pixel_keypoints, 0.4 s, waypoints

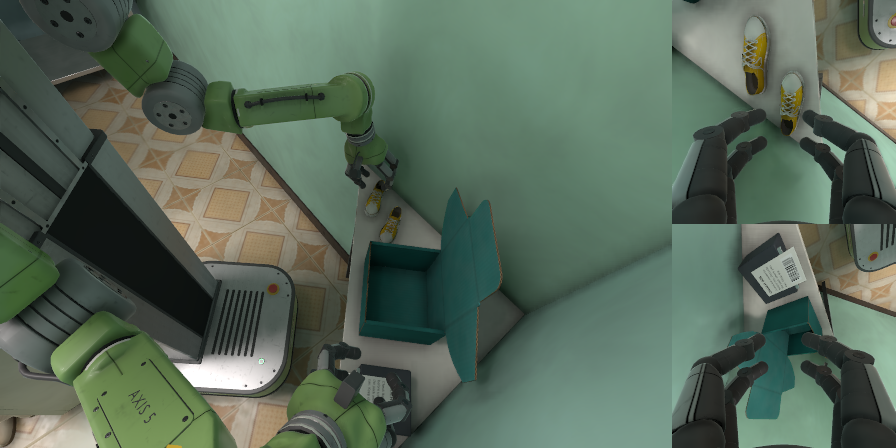R 39 202 409, 37 8 92, -82 -44 37, 39, tips 18 -28 146, 18 28 146, -18 28 146, -18 -28 146. L 97 -111 788, 29 49 82, -91 -14 40, 40, tips 18 28 146, 18 -28 146, -18 -28 146, -18 28 147. Base. Camera 701, 4 -52 -85

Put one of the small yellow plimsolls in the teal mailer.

R493801500548749502511710498t500499499i500500500m500500500r500500500 L528414574526455566549459565t500501500i500500501m500500501r500500500 B500500500
